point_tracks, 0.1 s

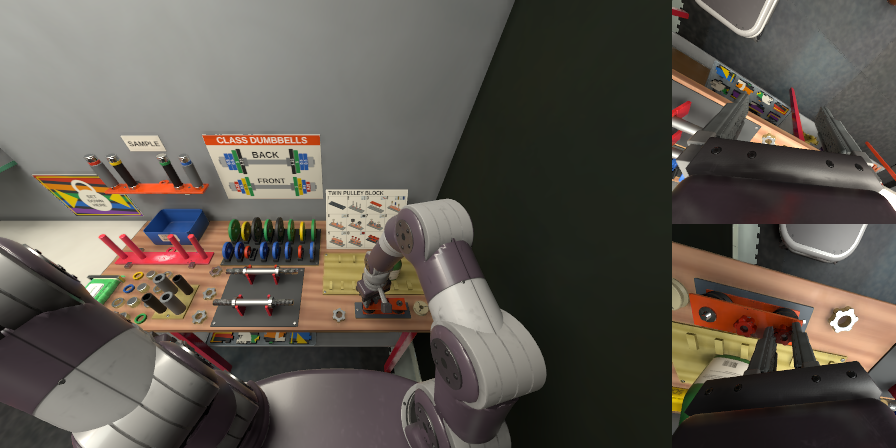R 115 258 751, 0 71 71, -91 29 -29, 24. L -402 352 544, 0 71 70, -91 30 -30, 94. Base. Camera 1535, 0 -71 -70
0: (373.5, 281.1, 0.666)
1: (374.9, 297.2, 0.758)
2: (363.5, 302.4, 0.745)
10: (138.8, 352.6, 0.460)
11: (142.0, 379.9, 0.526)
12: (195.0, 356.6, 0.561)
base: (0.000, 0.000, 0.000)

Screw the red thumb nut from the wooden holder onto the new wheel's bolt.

0: (373.4, 281.0, 0.667)
1: (372.1, 299.8, 0.752)
2: (366.0, 299.7, 0.752)
10: (138.7, 352.7, 0.459)
11: (141.9, 380.0, 0.526)
12: (194.9, 356.7, 0.561)
